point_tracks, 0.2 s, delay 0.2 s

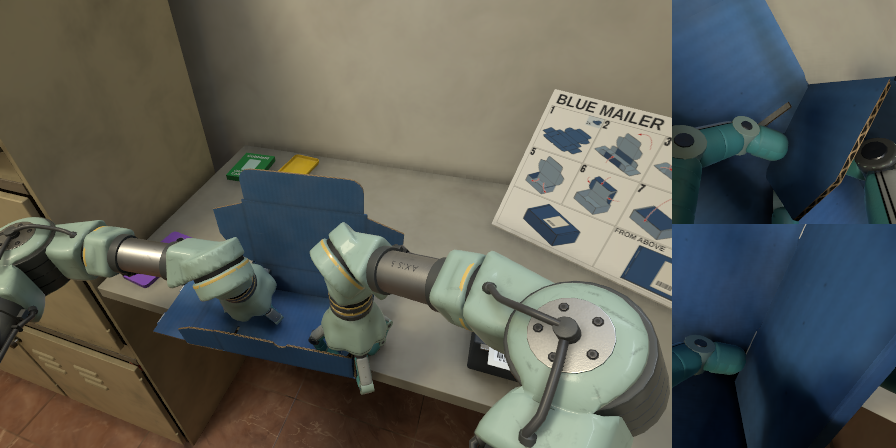R 35 227 672, 9 77 63, 94 14 -30, 50, tips 0 -37 135, 26 15 132, -27 16 132. L -135 151 780, 10 39 92, 21 -91 36, 2, tips 0 6 132, 15 2 130, -5 -1 132. Base. Camera 615, -5 -77 -64
0: (351.9, 316.9, 0.596)
1: (336.2, 358.2, 0.683)
2: (377.7, 368.5, 0.662)
3: (0.000, -0.037, 0.135)
4: (0.026, 0.015, 0.132)
5: (-0.027, 0.016, 0.132)
10: (243.6, 288.3, 0.670)
11: (264.3, 298.2, 0.784)
12: (261.2, 309.4, 0.776)
13: (0.000, 0.006, 0.132)
14: (0.015, 0.002, 0.130)
15: (-0.005, -0.001, 0.132)
base: (0.000, 0.000, 0.000)

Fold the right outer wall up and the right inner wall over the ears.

0: (350.5, 314.7, 0.600)
1: (338.2, 358.2, 0.684)
2: (376.4, 364.7, 0.667)
3: (0.000, -0.033, 0.135)
4: (0.023, 0.013, 0.133)
5: (-0.024, 0.014, 0.133)
10: (244.9, 298.1, 0.682)
11: (264.3, 303.9, 0.798)
12: (259.0, 320.9, 0.786)
13: (0.000, -0.013, 0.117)
14: (-0.010, 0.006, 0.112)
15: (0.016, 0.009, 0.109)
